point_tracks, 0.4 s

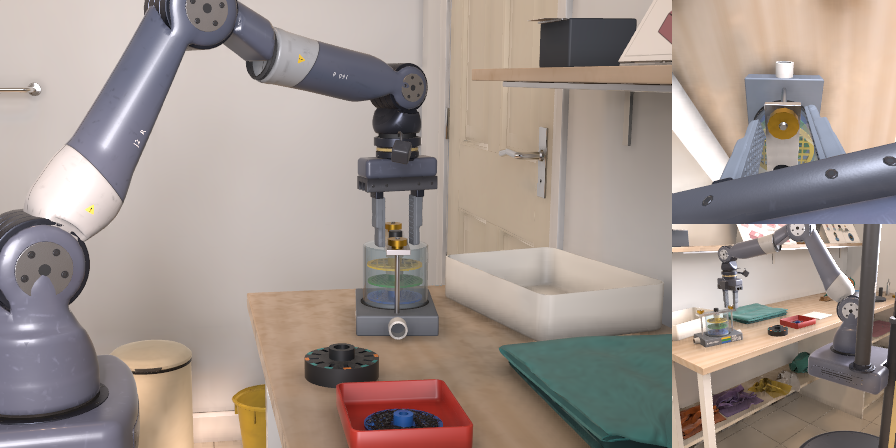R 92 20 1353, 1 99 16, -96 6 -29, 44. Camera 391, 0 -99 -16
0: (396.3, 156.8, 1.333)
1: (415.9, 235.1, 1.362)
2: (376.1, 237.8, 1.343)

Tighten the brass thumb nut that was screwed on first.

0: (396.7, 144.1, 1.330)
1: (416.0, 222.7, 1.360)
2: (376.7, 225.4, 1.339)
